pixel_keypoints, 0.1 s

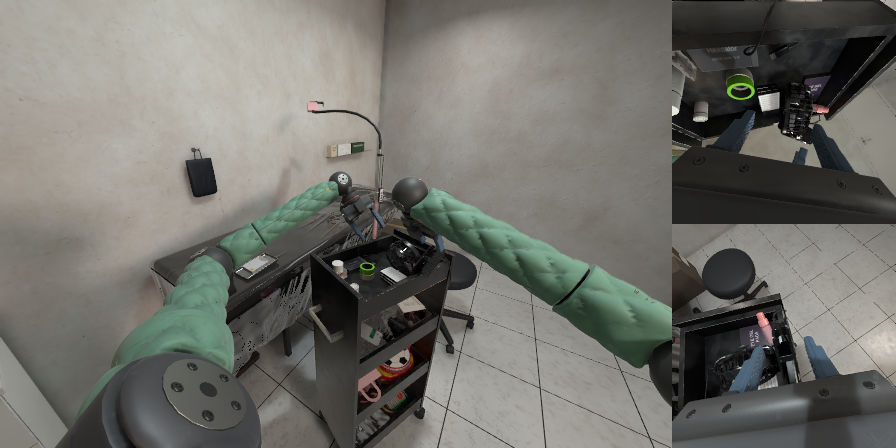R 288 58 723, 50 63 60, 54 32 -78, 55. L 130 26 858, 55 83 -8, 82 -52 23, 79. Camera 1296, 0 -92 -38

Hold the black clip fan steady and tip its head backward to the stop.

R582489501 L524472507555501502534522492
